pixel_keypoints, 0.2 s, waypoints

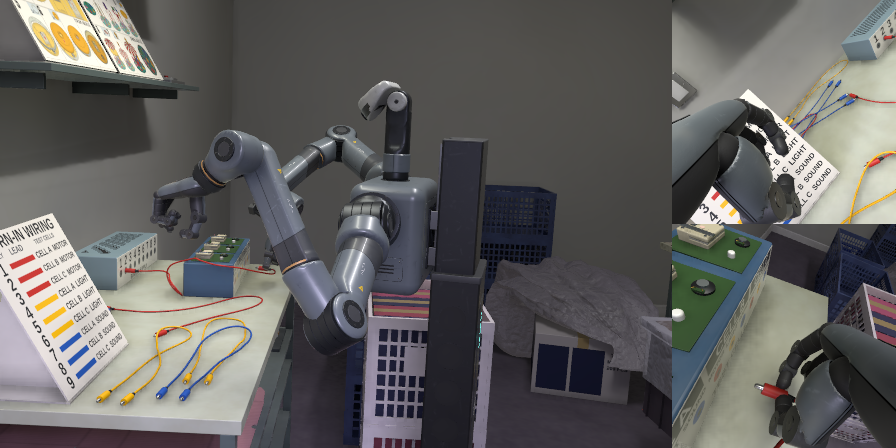R -192 128 1961, -35 94 5, 16 1 99, 1, tips 17 31 108, 24 53 109, 6 45 64, -14 43 57. L -310 22 1349, -23 95 22, 90 29 -32, 10, tips 18 -28 107, 26 -65 109, 6 -44 75, -13 -40 67. Base. Camera 1307, 4 -99 -16

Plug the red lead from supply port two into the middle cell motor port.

R437508503424569506425569501t503516493i499485490m500500500r500500501 L349426500346520499331511501t500500499i500499500m500500500r500499500 B500500500
